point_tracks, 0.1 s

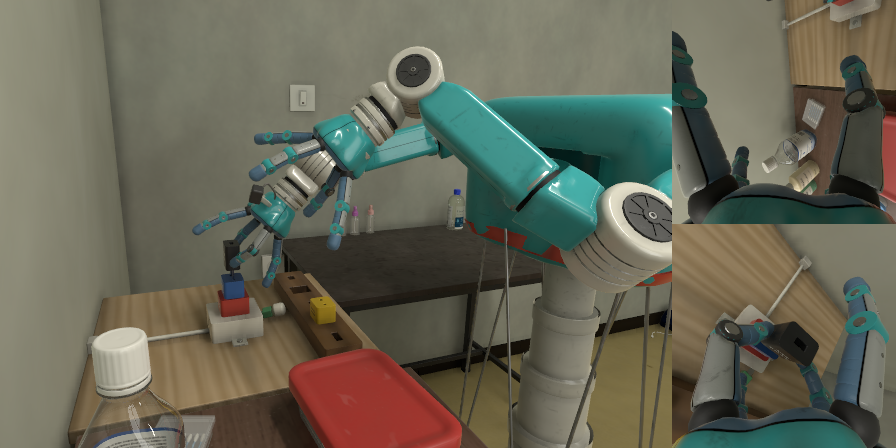R -173 56 786, -67 74 -4, -34 -26 90, 31, tips 0 -22 122, 75 0 122, 0 23 122, -76 0 121. L -63 -39 603, -77 63 12, 36 27 89, 126, tips 0 73 123, 96 0 108, 0 -73 123, -96 0 108. Base. Camera 383, 1 -97 -25
0: (280.5, 203.2, 0.791)
1: (235.1, 260.9, 0.763)
2: (230.7, 251.2, 0.809)
3: (0.000, -0.022, 0.122)
4: (0.075, 0.000, 0.122)
5: (0.000, 0.023, 0.122)
6: (-0.076, 0.000, 0.121)
10: (357.8, 132.3, 0.588)
11: (309.2, 209.4, 0.668)
12: (257.5, 172.0, 0.537)
13: (0.000, 0.073, 0.123)
14: (0.096, 0.000, 0.108)
15: (0.000, -0.073, 0.123)
16: (-0.096, 0.000, 0.108)
base: (0.000, 0.000, 0.000)

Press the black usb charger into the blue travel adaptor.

0: (280.5, 205.3, 0.792)
1: (234.5, 261.6, 0.770)
2: (231.4, 254.6, 0.803)
3: (0.000, 0.001, 0.109)
5: (0.000, -0.010, 0.101)
10: (357.8, 132.1, 0.588)
11: (309.1, 209.2, 0.668)
12: (257.3, 171.5, 0.538)
16: (-0.096, 0.000, 0.109)
